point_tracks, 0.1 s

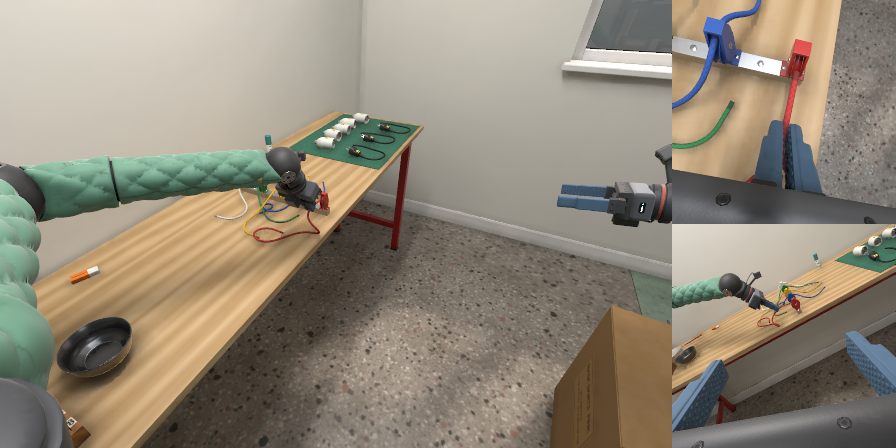R 452 -57 665, -82 -15 56, 58 -26 77, 110. L -77 -51 990, 25 42 87, 88 27 -38, 5. Camera 1405, 0 -82 -58
0: (647.4, 200.7, 0.598)
1: (564.0, 201.0, 0.615)
2: (567.4, 188.0, 0.716)
10: (294.2, 183.9, 0.885)
11: (312.3, 206.6, 0.985)
12: (305.0, 204.4, 0.994)

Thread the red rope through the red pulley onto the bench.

0: (647.5, 200.6, 0.598)
1: (564.0, 200.8, 0.615)
2: (567.5, 187.7, 0.715)
10: (295.4, 182.5, 0.889)
11: (312.3, 205.6, 0.989)
12: (306.3, 203.8, 0.997)
